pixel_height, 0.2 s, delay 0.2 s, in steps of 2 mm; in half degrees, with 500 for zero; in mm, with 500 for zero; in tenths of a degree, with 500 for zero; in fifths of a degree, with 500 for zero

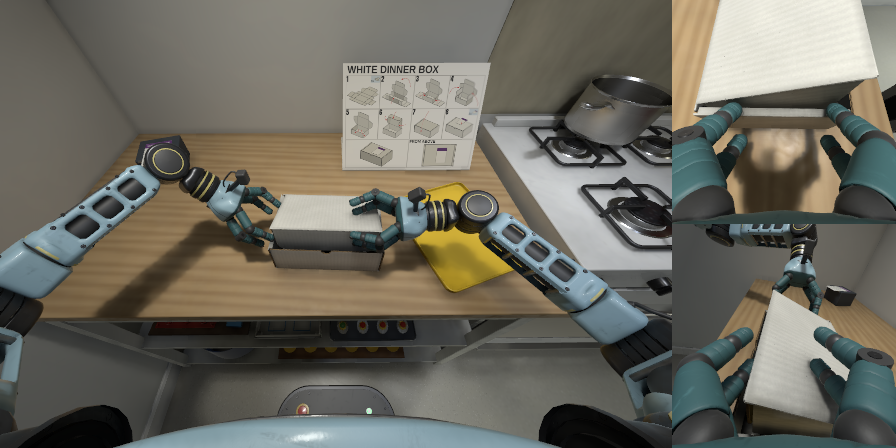R 44 397 314, -98 20 5, 2 -18 98, 57, tips 18 -37 131, 19 36 131, -19 36 131, -19 -36 131. L -158 447 354, 68 74 -2, -3 0 -100, 80, tips 19 48 131, 19 -48 131, -19 -48 131, -19 48 131. Base. Head 0 52. Camera 1373, 0 79 62, 100 0 0

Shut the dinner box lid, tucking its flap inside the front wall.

R356228482486501500507t500496500i500504500m500505501r500504499 L262220467500500501494t499500500i500504501m500500500r500500500 B500500500
